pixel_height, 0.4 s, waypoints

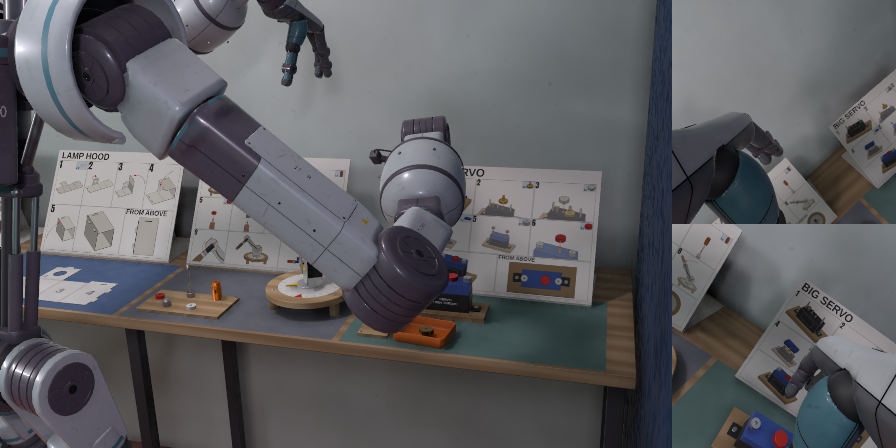R 169 515 1511, -1 100 -1, 32 1 95, 46, tips 21 13 152, 21 103 153, 8 54 93. L -73 191 1644, 0 100 0, -52 0 -85, 119, tips 21 14 152, 30 -130 154, 6 -130 154. Base. Camera 704, -1 31 95, 100 5 0

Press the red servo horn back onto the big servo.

done
